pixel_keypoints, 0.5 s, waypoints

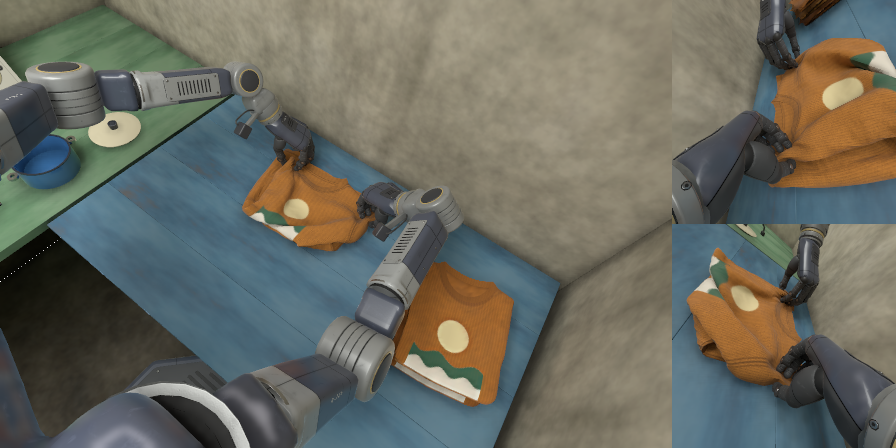R 76 -13 889, -17 45 88, -55 -78 30, 14, tips 15 32 124, 21 61 125, 4 60 125, -12 60 121, -28 59 110. L -110 -149 942, -14 52 84, -98 -21 -3, 16, tips 15 -31 125, 21 -61 126, 4 -63 125, -13 -66 121, -28 -67 109. Base. Camera 1531, 11 -53 -84

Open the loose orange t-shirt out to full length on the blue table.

R543447505533492506527483502t500508500i500492500m500492500r500492500l500490499 L454355499448406500456409499t500491500i500511499m500510500r500508500l500511500 B500500500
